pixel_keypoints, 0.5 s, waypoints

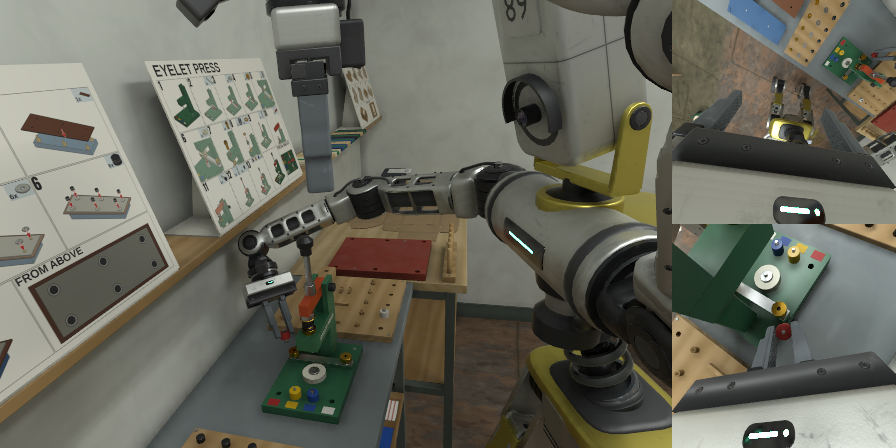R -116 235 938, 36 89 -27, -88 24 -41, 20. L -15 -58 387, 8 93 35, -4 -35 94, 110. Base. Camera 1429, -8 -93 -35

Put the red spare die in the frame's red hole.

R420626358441711379432718387 L470187499 B500500500
